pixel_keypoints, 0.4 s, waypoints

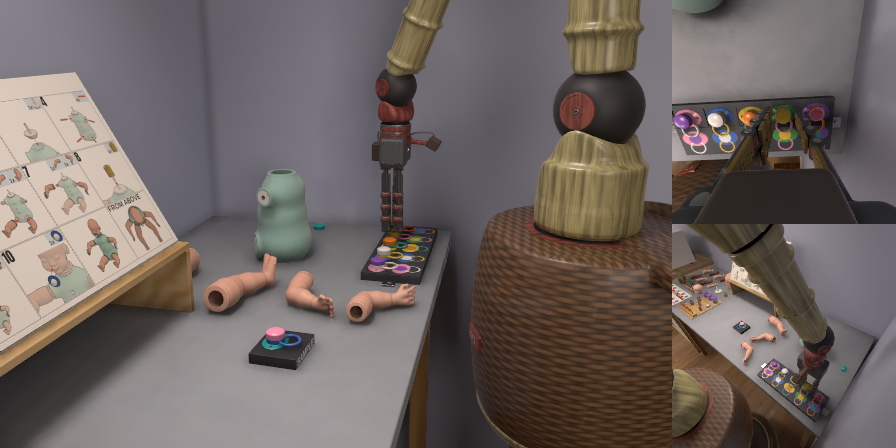R 125 -10 1336, 1 96 29, 27 -28 92, 36. Base. Camera 437, -1 -96 -29

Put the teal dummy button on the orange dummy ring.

R539366508536454506542444510 B500500500
